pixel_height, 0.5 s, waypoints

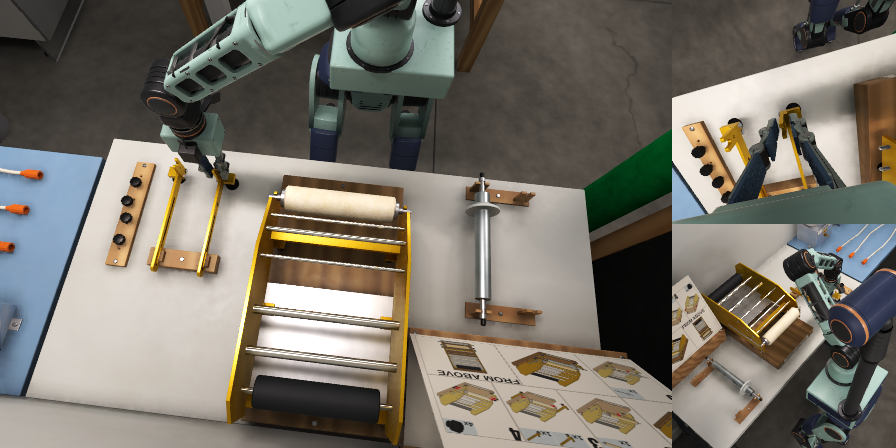R -257 799 404, 0 100 0, 99 0 -11, 22. Base. Camera 871, 1 94 33, 100 -1 0

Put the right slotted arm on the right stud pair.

R215169070500500500478 B500500500
